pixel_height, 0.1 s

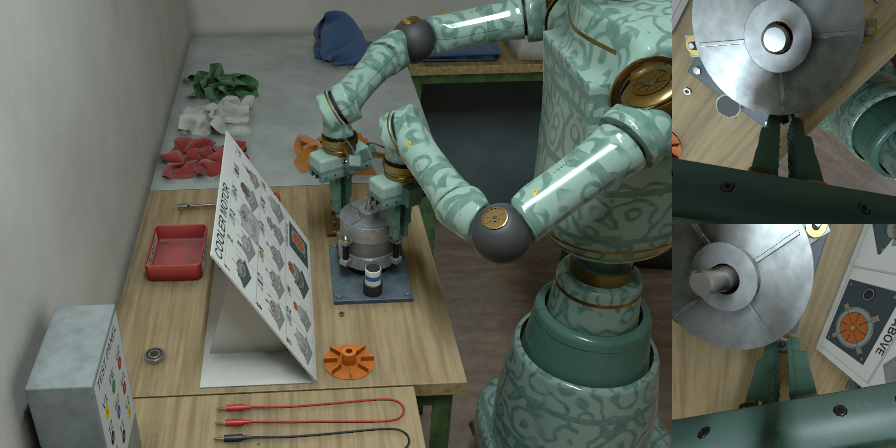R 3 829 1392, 1 100 -1, -86 1 -52, 9. L 111 828 1291, -1 100 0, 86 1 51, 9. Base. Camera 946, 0 53 85, 100 1 0

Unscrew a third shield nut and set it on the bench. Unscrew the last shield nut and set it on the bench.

R338204117499445501497 L399230117501445500498 B500500500
